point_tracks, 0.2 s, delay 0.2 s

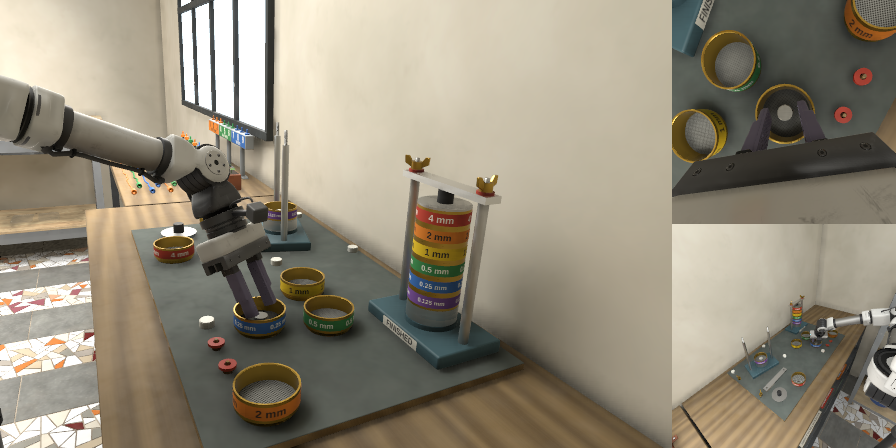R -120 124 742, 38 92 8, -44 26 -86, 38. Base. Camera 1264, 5 -95 -30
0: (227.9, 231.6, 0.732)
1: (268.7, 295.2, 0.766)
2: (247.3, 310.1, 0.717)
base: (0.000, 0.000, 0.000)

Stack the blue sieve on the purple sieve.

0: (227.8, 223.2, 0.728)
1: (268.8, 287.5, 0.763)
2: (247.2, 301.9, 0.713)
